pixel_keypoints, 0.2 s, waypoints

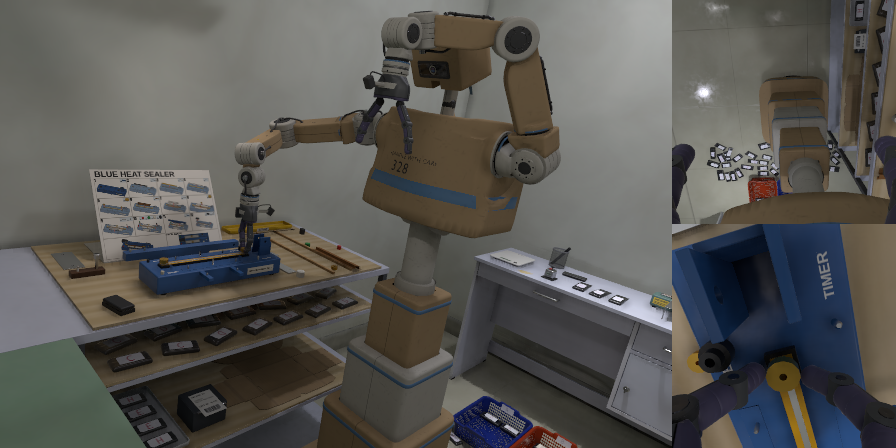R -298 76 1519, -15 96 26, 44 29 -85, 25, tips 0 -22 146, 0 20 146. L 108 -187 1067, -14 96 25, -68 -28 68, 126, tips 0 75 146, 0 -74 147. Base. Camera 600, 15 -96 -25

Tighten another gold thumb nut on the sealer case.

R412481501401532488417536514t500498500i500504501 L555297500523370500571385500 B500500500
